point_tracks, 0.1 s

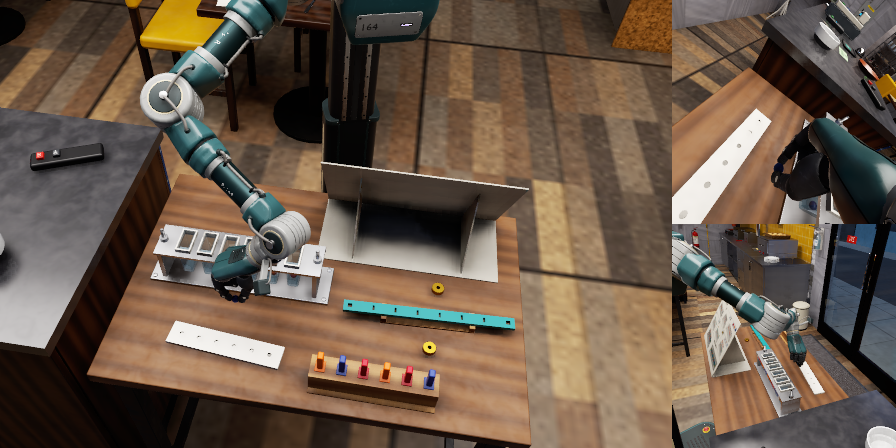R -203 145 1199, -4 67 75, -99 -14 8, 2, tips 15 34 125, 16 59 126, 6 44 66, -10 41 59, -22 41 53. Base. Camera 1099, 4 -66 -75
0: (228.3, 258.3, 1.109)
1: (239.5, 296.2, 1.198)
2: (228.7, 294.5, 1.199)
3: (0.015, 0.034, 0.125)
4: (0.016, 0.059, 0.126)
5: (0.006, 0.044, 0.066)
6: (-0.010, 0.041, 0.059)
7: (-0.022, 0.041, 0.053)
base: (0.000, 0.000, 0.000)

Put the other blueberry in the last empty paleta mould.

0: (208.8, 230.1, 1.119)
1: (220.9, 269.4, 1.208)
2: (211.3, 268.0, 1.210)
3: (0.016, 0.042, 0.123)
4: (0.017, 0.053, 0.124)
7: (-0.021, 0.041, 0.053)
